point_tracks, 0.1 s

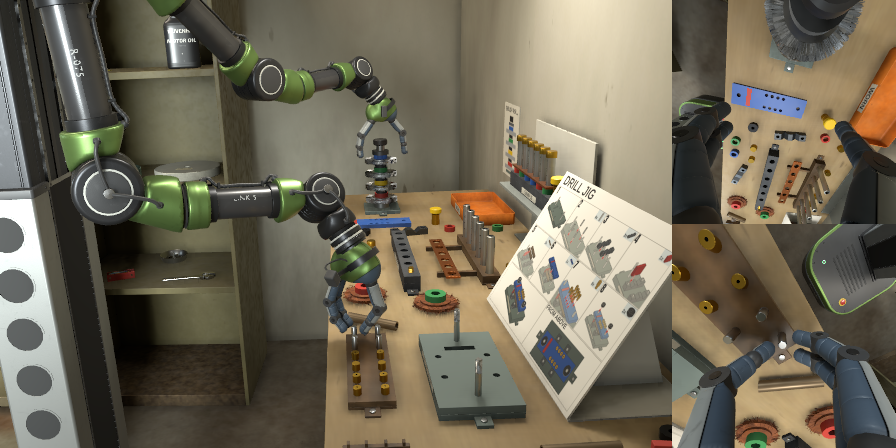R 34 178 1106, 0 95 31, -88 -14 45, 19, tips 0 -19 146, 12 18 146, -12 18 146. L 135 -214 1805, 5 96 29, 99 -9 13, 115, tips 0 67 146, 12 -65 147, -12 -65 147. Base. Camera 531, -4 -96 -29
0: (354.6, 260.1, 1.069)
1: (363.9, 325.2, 1.097)
2: (344.2, 320.5, 1.114)
3: (0.000, -0.019, 0.146)
4: (0.012, 0.018, 0.146)
5: (-0.012, 0.018, 0.146)
10: (380.2, 108.1, 1.771)
11: (403.7, 148.0, 1.814)
12: (358.5, 151.3, 1.796)
13: (0.000, 0.067, 0.146)
14: (0.012, -0.065, 0.147)
15: (-0.012, -0.065, 0.147)
base: (0.000, 0.000, 0.000)

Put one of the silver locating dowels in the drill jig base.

0: (354.6, 260.2, 1.069)
1: (362.6, 324.9, 1.098)
2: (345.7, 320.9, 1.113)
3: (0.000, -0.015, 0.146)
4: (0.012, 0.015, 0.147)
5: (-0.012, 0.015, 0.147)
10: (380.3, 108.1, 1.771)
11: (403.8, 148.0, 1.814)
12: (358.5, 151.3, 1.796)
14: (0.012, -0.066, 0.146)
15: (-0.012, -0.066, 0.146)
